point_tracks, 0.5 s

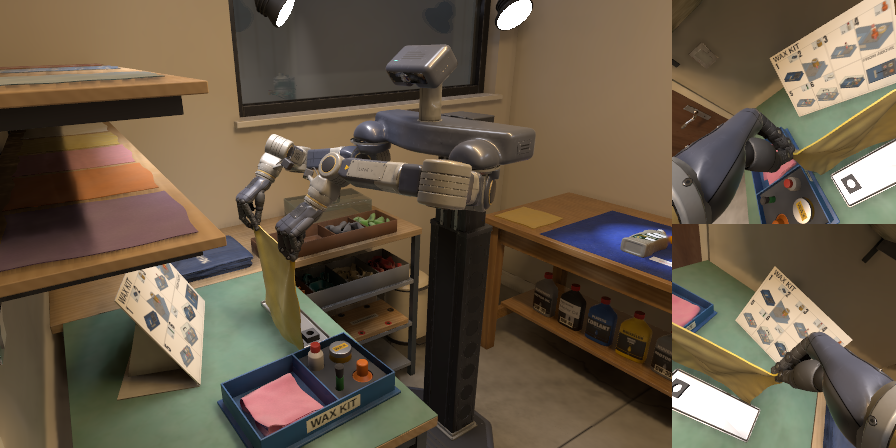R -232 5 1358, 10 97 24, -85 21 -49, 0, tips 16 44 125, 27 48 125, 5 49 126, -10 43 56, -22 41 51. L -108 76 1163, -2 91 43, 88 -19 44, 0, tips 15 -41 125, 22 -48 125, 7 -47 126, -10 -43 56, -22 -42 51. Base. Camera 1576, -3 -94 -35
0: (248.3, 183.5, 1.330)
1: (257.6, 223.8, 1.363)
2: (251.1, 225.3, 1.353)
3: (0.016, 0.044, 0.125)
4: (0.027, 0.048, 0.125)
5: (0.005, 0.049, 0.126)
6: (-0.010, 0.043, 0.056)
7: (-0.022, 0.041, 0.051)
10: (290.0, 209.0, 1.112)
11: (294.9, 252.9, 1.167)
12: (287.4, 254.6, 1.159)
13: (0.015, -0.041, 0.125)
14: (0.022, -0.048, 0.125)
15: (0.007, -0.047, 0.126)
16: (-0.010, -0.043, 0.056)
17: (-0.022, -0.042, 0.051)
base: (0.000, 0.000, 0.000)

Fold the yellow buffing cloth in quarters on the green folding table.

0: (240.2, 196.7, 1.329)
1: (249.8, 236.7, 1.363)
2: (243.3, 238.3, 1.353)
3: (0.018, 0.074, 0.112)
4: (0.019, 0.035, 0.119)
5: (0.005, 0.036, 0.118)
7: (-0.021, 0.041, 0.051)
10: (280.2, 225.0, 1.112)
11: (285.6, 268.0, 1.167)
12: (278.1, 269.9, 1.158)
13: (0.018, -0.066, 0.114)
14: (0.020, -0.037, 0.121)
15: (0.005, -0.036, 0.119)
16: (-0.011, -0.042, 0.056)
17: (-0.021, -0.041, 0.051)
